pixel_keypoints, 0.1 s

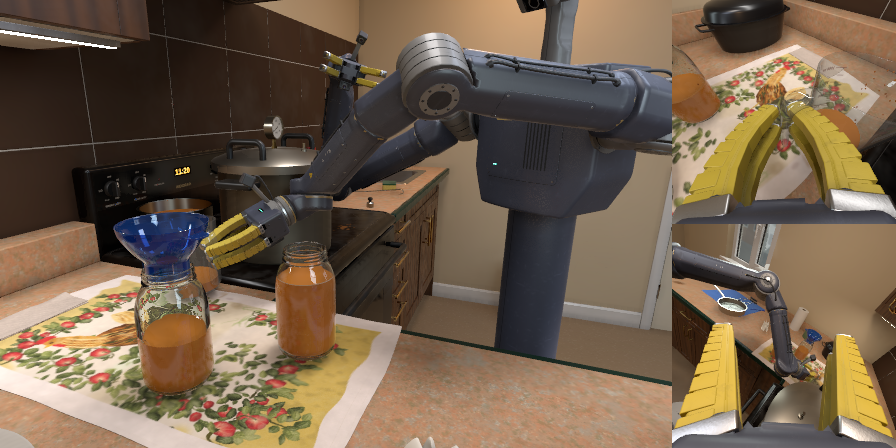R 43 -367 1020, 8 33 -94, -95 -25 -17, 110. L -241 60 804, -80 51 -32, -51 -31 80, 8. Camera 374, 0 -97 -26

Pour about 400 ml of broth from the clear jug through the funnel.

R511272500 L427507503372553501375559508
